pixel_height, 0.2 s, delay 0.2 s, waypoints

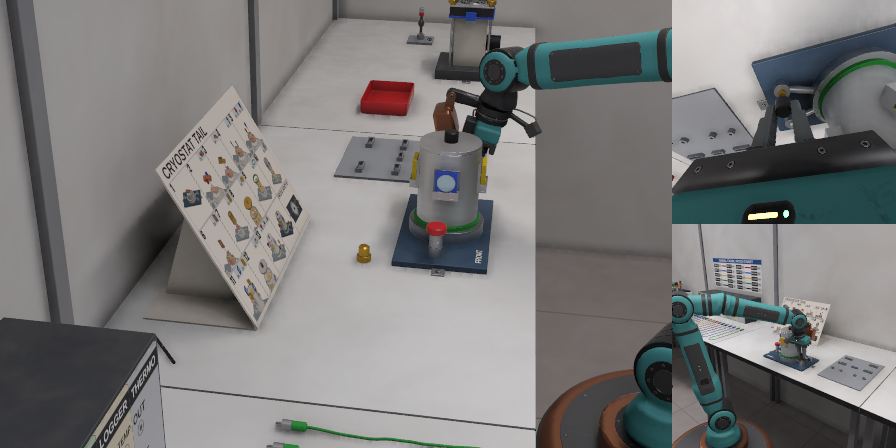R 273 756 1786, -23 97 4, -18 -1 -98, 21. Camera 827, 0 44 90, 100 -1 0

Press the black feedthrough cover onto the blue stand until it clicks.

R471179061499500501479
